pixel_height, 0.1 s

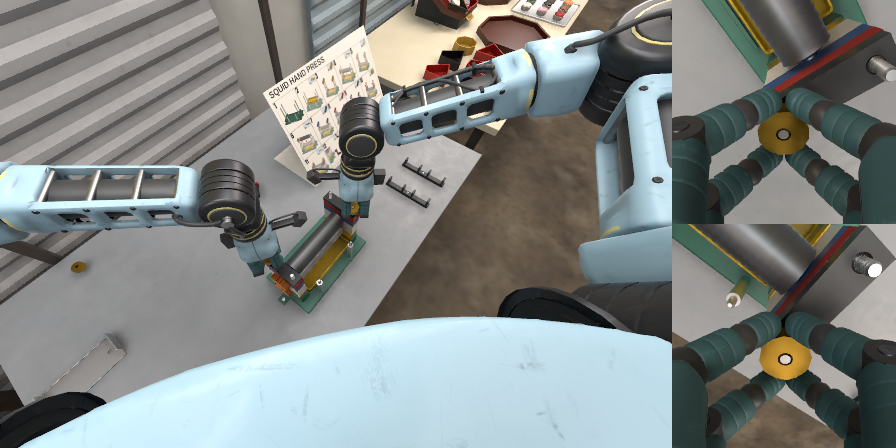R 38 490 302, 0 100 0, -3 0 100, 1, tips 19 -9 130, 19 9 130, -19 9 131, -19 -7 130. L -137 490 185, 0 100 0, 31 0 -95, 1, tips 19 9 130, 19 -9 130, -19 -8 130, -19 9 130. Base. Camera 673, 0 88 47, 100 0 0

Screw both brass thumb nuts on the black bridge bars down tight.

R351207182500573500499t500500500i500498499m500498499r500500500 L267256183500573500500t500500500i500501500m500500500r500500500
